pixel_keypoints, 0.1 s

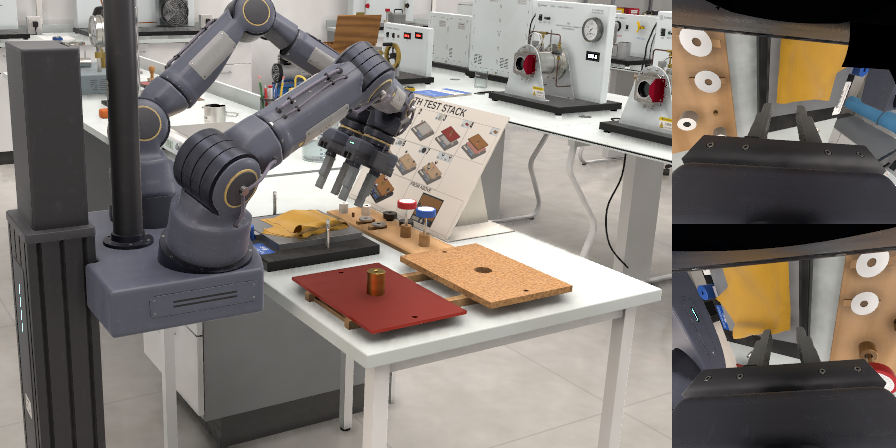R 34 -55 1933, -40 91 5, 76 30 57, 34. L -17 -84 2019, -40 92 4, -76 -31 -57, 34. Base. Camera 593, 2 -96 -28

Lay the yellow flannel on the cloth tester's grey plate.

R536362495509439500530446499 L512349495486423500506430500 B500500500
